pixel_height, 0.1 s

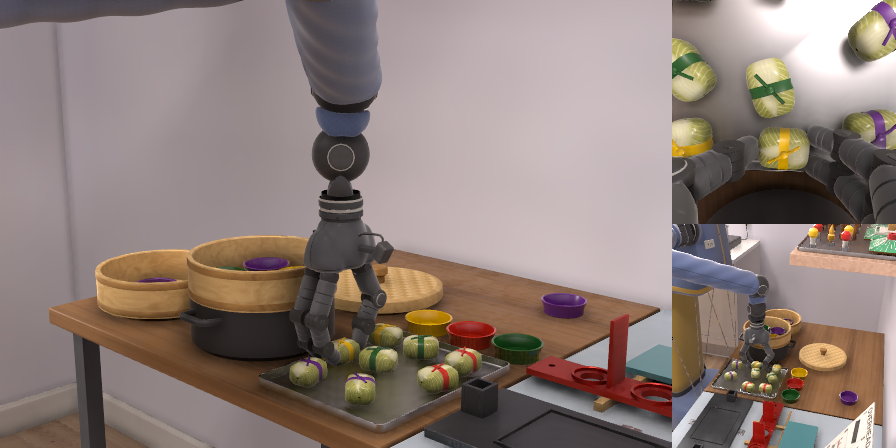R 5 438 1201, 0 100 0, -72 0 -70, 42, tips 0 -34 176, 15 31 178, -15 31 178. Base. Camera 471, 0 22 98, 100 1 0

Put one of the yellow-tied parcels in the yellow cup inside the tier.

R340339036500500500484t500505499i500496499m500496499
